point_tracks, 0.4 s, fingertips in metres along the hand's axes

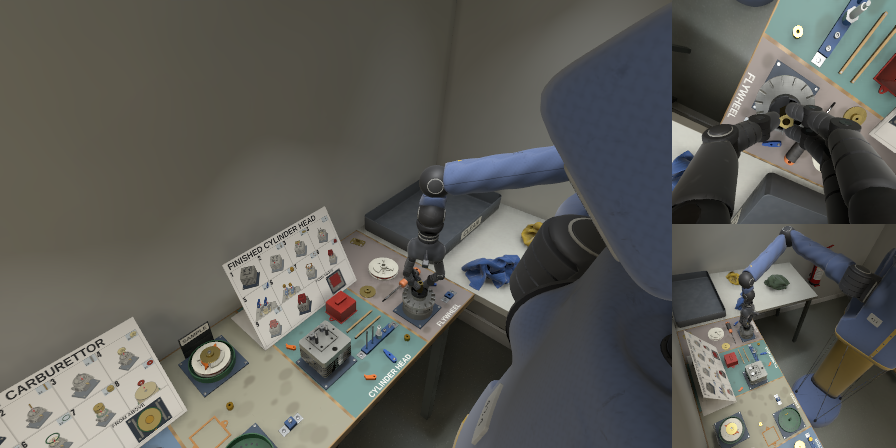R 273 184 1282, 2 80 59, -96 -15 24, 5, tips 0 -16 176, 15 11 178, -15 12 178. Camera 1042, -3 -81 -59
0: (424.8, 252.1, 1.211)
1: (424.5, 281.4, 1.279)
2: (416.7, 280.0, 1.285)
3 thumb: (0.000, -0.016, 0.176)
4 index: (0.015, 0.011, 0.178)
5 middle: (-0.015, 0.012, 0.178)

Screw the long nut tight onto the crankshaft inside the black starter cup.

0: (424.4, 252.7, 1.211)
1: (422.4, 283.2, 1.275)
2: (418.4, 279.4, 1.289)
3 thumb: (0.000, -0.005, 0.173)
4 index: (0.015, 0.004, 0.175)
5 middle: (-0.015, 0.004, 0.175)
